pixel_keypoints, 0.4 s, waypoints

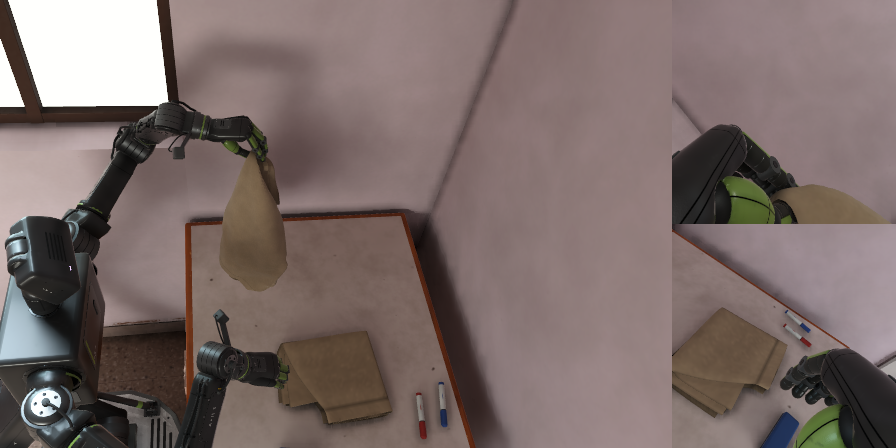R -183 353 1395, -20 50 84, 96 -7 27, 75, tips 15 2 124, 21 92 126, 4 92 125, -12 93 122, -27 94 107. L -188 -165 1437, 54 52 66, -84 35 41, 1, tips 15 -37 125, 22 -53 126, 4 -53 127, -12 -47 122, -28 -49 109. Base. Camera 1673, 13 -63 -77

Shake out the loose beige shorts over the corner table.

R433702490406719493442709496t500501500i500498500m500499500r500499500l499499501 L388355496417410488422408489t506458477i496526487m501515492r500500500l500500500 B500500500
